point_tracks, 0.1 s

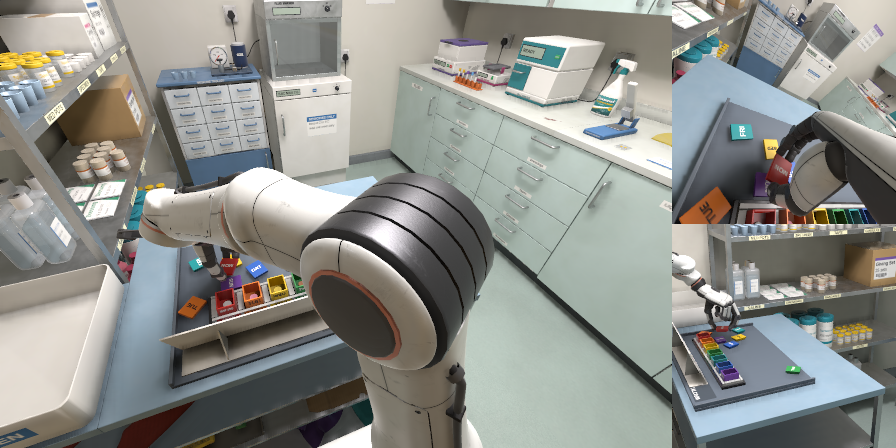R -277 100 743, 0 77 64, 4 -64 77, 47, tips 22 32 176, 33 101 178, 9 101 178, -14 60 80, -31 59 72. Base. Camera 632, 0 -77 -64
0: (212.2, 226.5, 0.666)
1: (220.6, 273.0, 0.717)
2: (229.3, 253.0, 0.768)
3: (0.022, 0.032, 0.176)
4: (0.033, 0.101, 0.178)
5: (0.009, 0.101, 0.178)
6: (-0.014, 0.060, 0.080)
7: (-0.031, 0.059, 0.072)
base: (0.000, 0.000, 0.000)

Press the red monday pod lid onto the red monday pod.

0: (209.6, 233.6, 0.641)
1: (221.0, 279.0, 0.697)
2: (225.2, 262.6, 0.737)
3: (0.023, 0.044, 0.174)
4: (0.033, 0.095, 0.177)
5: (0.009, 0.097, 0.176)
6: (-0.015, 0.060, 0.079)
